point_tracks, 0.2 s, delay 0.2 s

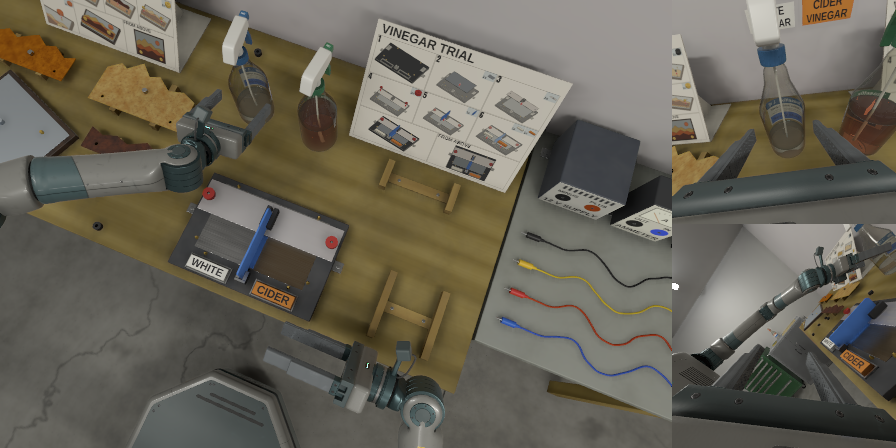R -95 204 763, -92 -37 10, 19 -22 96, 84. L -210 -268 984, 27 -65 71, 95 30 -9, 106. Base. Camera 974, 0 -28 -96
0: (344.3, 369.0, 0.751)
1: (270.1, 356.5, 0.714)
2: (288.7, 327.7, 0.813)
10: (215.8, 129.4, 0.899)
11: (267.2, 110.5, 0.978)
12: (214.7, 94.8, 0.989)
base: (0.000, 0.000, 0.000)

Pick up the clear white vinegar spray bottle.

0: (344.6, 368.8, 0.752)
1: (270.4, 356.3, 0.714)
2: (289.0, 327.6, 0.813)
10: (228.1, 117.2, 0.933)
11: (276.7, 99.6, 1.013)
12: (225.9, 84.5, 1.024)
